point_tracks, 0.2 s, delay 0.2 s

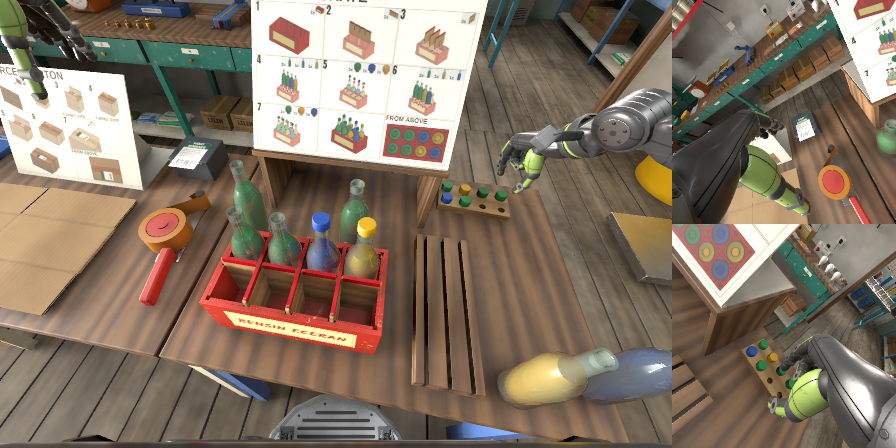R 362 -94 597, 0 62 78, -19 -77 61, 25, tips 15 19 125, 15 75 126, 7 44 74, -10 40 66, -21 39 59. L -386 -219 406, 0 62 78, 1 78 -62, 96, tips 15 12 123, 21 -106 124, 4 -106 125, -13 -107 122, -28 -104 102. Base. Head 0 52. Camera 600, 0 -62 -78
0: (540.9, 127.0, 0.504)
1: (514.7, 185.5, 0.583)
2: (502.5, 170.8, 0.611)
3: (0.015, 0.019, 0.125)
4: (0.015, 0.075, 0.126)
5: (0.007, 0.044, 0.074)
6: (-0.010, 0.040, 0.066)
7: (-0.021, 0.039, 0.059)
10: (-19.5, -46.4, 0.313)
11: (36.4, 88.5, 0.370)
12: (84.8, 51.7, 0.443)
13: (0.015, 0.012, 0.123)
14: (0.021, -0.106, 0.124)
15: (0.004, -0.106, 0.125)
16: (-0.013, -0.107, 0.122)
17: (-0.028, -0.104, 0.102)
base: (0.000, 0.000, 0.000)
head: (0.001, 0.901)

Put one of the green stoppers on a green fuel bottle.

0: (544.7, 125.9, 0.576)
1: (518.5, 177.9, 0.656)
2: (512.4, 164.9, 0.684)
3: (0.015, 0.018, 0.125)
5: (0.006, 0.044, 0.074)
10: (-19.6, -46.1, 0.313)
11: (36.4, 88.7, 0.370)
12: (84.7, 51.9, 0.443)
head: (-0.001, 0.899)
